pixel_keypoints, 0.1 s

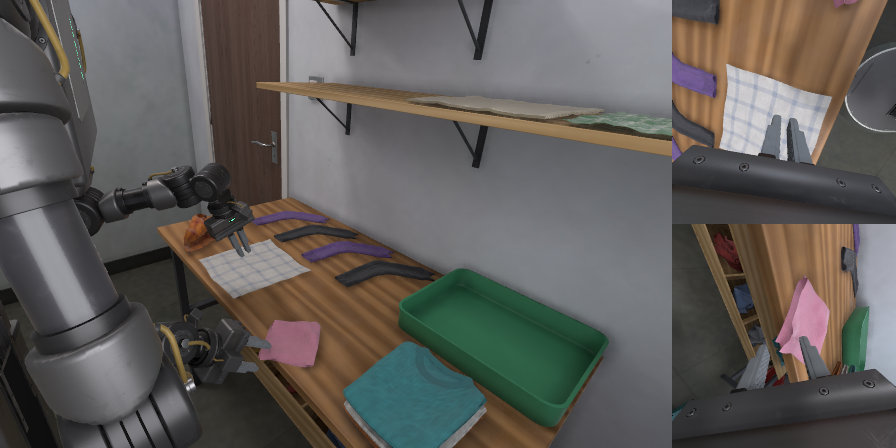R -165 279 751, 56 37 74, 50 -86 6, 43. L -249 69 953, 23 81 54, -73 51 -46, 10. Base. Camera 585, 5 -91 -41

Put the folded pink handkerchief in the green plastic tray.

R382680512419710511434671511 L390482500 B500500500
